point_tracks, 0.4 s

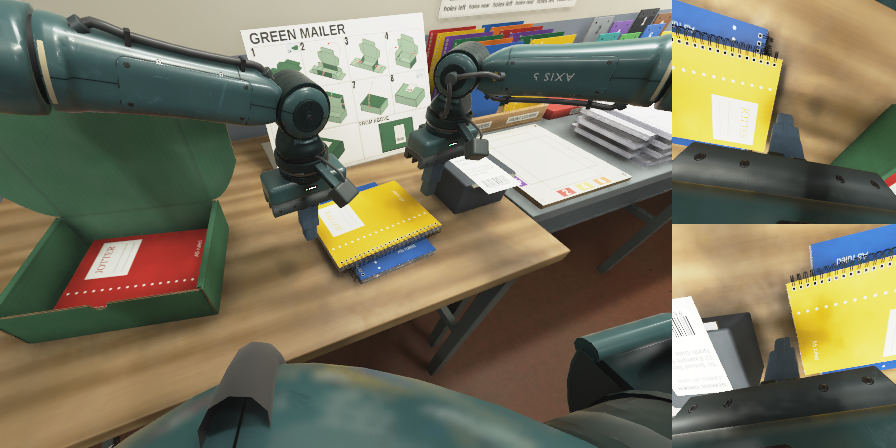R 178 -70 543, 1 70 72, -89 33 -30, 0. L -43 12 466, 1 70 71, -89 32 -31, 0. Base. Head -14 46. Camera 396, 0 -69 -72
0: (443.7, 128.7, 0.457)
1: (431.2, 185.4, 0.546)
2: (422.9, 188.4, 0.540)
10: (302.4, 169.3, 0.381)
11: (303.2, 231.9, 0.463)
12: (314.4, 228.0, 0.470)
base: (0.000, 0.000, 0.000)
head: (-0.245, 0.806)

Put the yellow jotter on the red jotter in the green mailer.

0: (434.3, 144.0, 0.470)
1: (423.5, 197.0, 0.559)
2: (415.3, 200.0, 0.553)
10: (311.6, 181.1, 0.402)
11: (310.8, 238.9, 0.485)
12: (321.4, 235.0, 0.491)
head: (-0.243, 0.803)
